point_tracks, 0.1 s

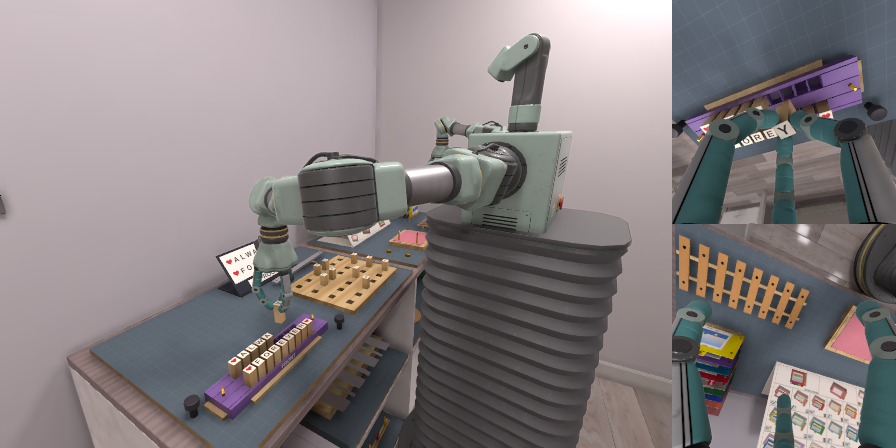R 517 -240 1541, 2 96 28, -64 23 -73, 142, tips 0 -82 147, 71 41 147, -71 41 147. L -131 179 697, 0 97 25, 40 -23 89, 16, tips 0 16 146, 14 -7 147, -16 -8 147. Base. Camera 492, -2 -96 -28
0: (440.5, 150.4, 1.507)
1: (444.9, 173.2, 1.600)
2: (431.9, 176.9, 1.481)
3: (0.000, -0.082, 0.147)
4: (0.071, 0.041, 0.147)
5: (-0.071, 0.041, 0.147)
10: (274.4, 251.9, 0.667)
11: (281.6, 298.6, 0.713)
12: (272.5, 305.9, 0.681)
13: (0.000, 0.016, 0.146)
14: (0.014, -0.007, 0.147)
15: (-0.016, -0.008, 0.147)
base: (0.000, 0.000, 0.000)

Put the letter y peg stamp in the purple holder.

0: (440.4, 150.4, 1.507)
1: (444.8, 173.2, 1.600)
2: (431.8, 176.9, 1.481)
10: (270.2, 269.5, 0.662)
11: (276.1, 317.2, 0.700)
12: (269.6, 321.7, 0.683)
13: (0.000, 0.012, 0.144)
14: (0.003, -0.004, 0.142)
15: (-0.005, -0.005, 0.142)
